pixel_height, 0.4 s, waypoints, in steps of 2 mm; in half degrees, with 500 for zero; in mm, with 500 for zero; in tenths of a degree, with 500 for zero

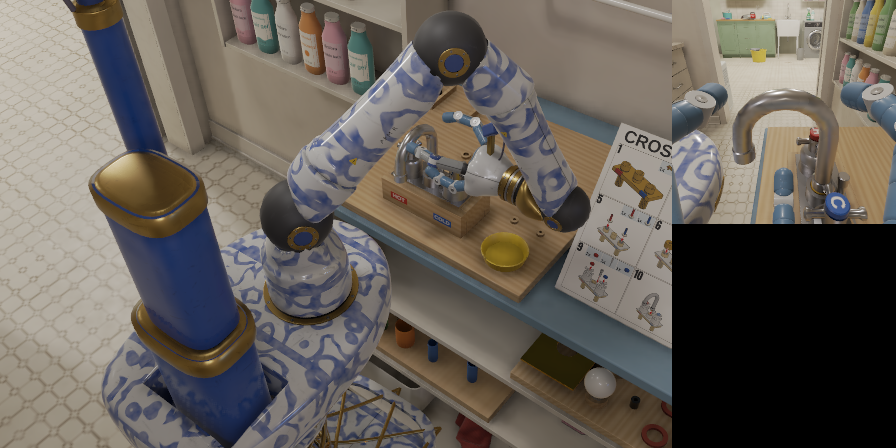R 77 842 1021, -74 0 68, 59 50 64, 93, tips 0 -54 147, 48 27 147, -48 27 147. Base. Camera 1799, -7 70 71, 99 10 0

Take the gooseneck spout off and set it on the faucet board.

R420140479500500499484t500507500i493496500m507496500 B500500500
